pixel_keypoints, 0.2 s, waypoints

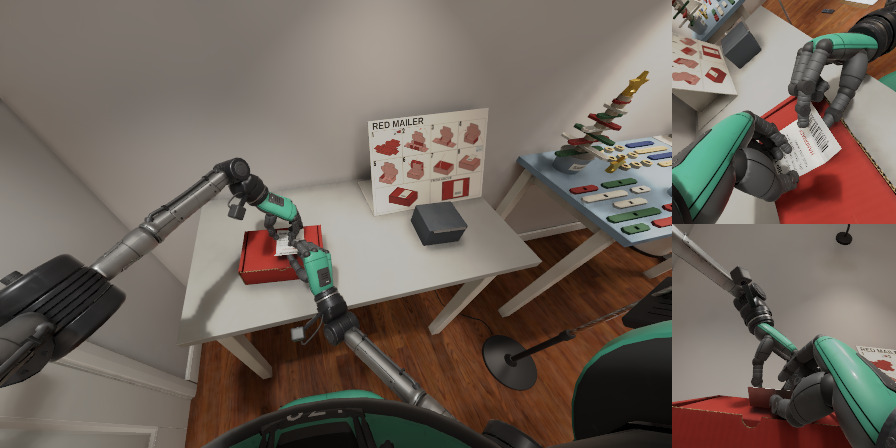R -114 67 617, -67 -36 65, 15 -92 -36, 10, tips 14 27 124, 15 62 126, 6 43 73, -10 40 65, -21 39 58. L -145 33 667, -13 70 70, -98 2 -20, 23, tips 15 -28 124, 21 -66 125, 4 -65 125, -13 -67 122, -28 -68 109. Base. Head -8 46. Camera 606, 1 -66 -75

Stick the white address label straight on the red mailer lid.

R484571503454542500455531505t502503500i500500500m500500501r500500500l500500501 L446468501437518498456517501t500500500i500494501m499495503l500500500 B500500500
